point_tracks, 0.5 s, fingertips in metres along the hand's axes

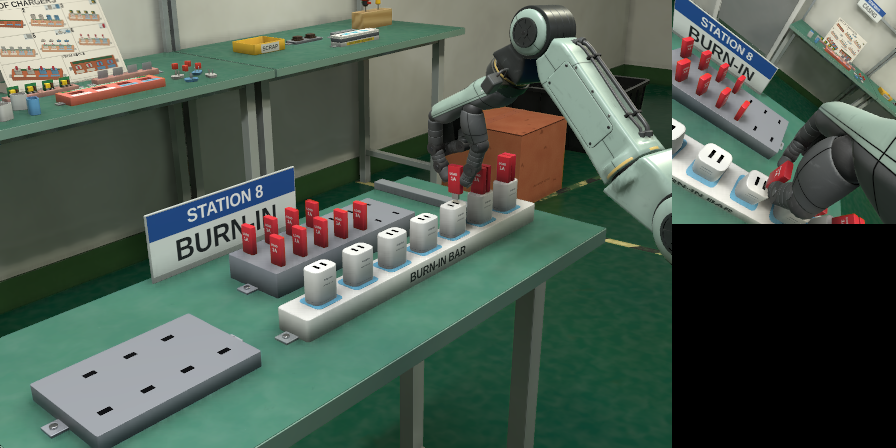R 189 -78 1263, 2 92 38, -69 -26 67, 8, tips 20 38 148, 21 75 149, 9 54 76, -13 52 68. Camera 540, -3 -93 -38
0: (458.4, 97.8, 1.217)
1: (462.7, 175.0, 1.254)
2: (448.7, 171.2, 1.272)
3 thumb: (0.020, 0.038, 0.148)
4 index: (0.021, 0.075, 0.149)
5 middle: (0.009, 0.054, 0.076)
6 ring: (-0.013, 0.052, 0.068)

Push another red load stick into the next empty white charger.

0: (461.2, 105.8, 1.219)
1: (461.5, 181.9, 1.260)
2: (451.3, 178.7, 1.273)
3 thumb: (0.021, 0.053, 0.143)
4 index: (0.023, 0.062, 0.145)
5 middle: (0.009, 0.053, 0.077)
